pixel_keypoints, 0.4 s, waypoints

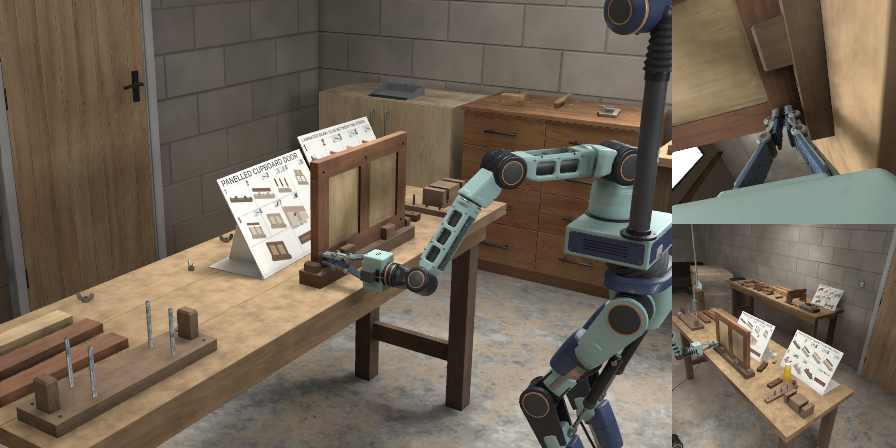R -16 95 2353, -83 -18 53, -1 95 32, 6. Base. Camera 905, 0 -95 -32

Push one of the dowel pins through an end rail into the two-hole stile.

R530565500493541500493560501 B500500500
